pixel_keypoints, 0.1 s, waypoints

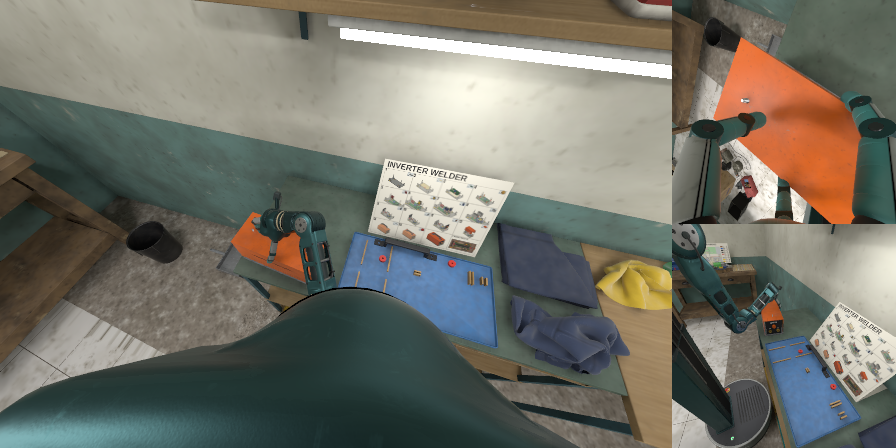R -221 39 754, -41 33 85, 83 53 20, 114, tips 0 -33 151, 69 40 153, -72 42 151. Base. Camera 804, 0 -54 -84

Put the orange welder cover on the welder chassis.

R441499504419503506450530501t500500500i447469500m550471502 B500500500
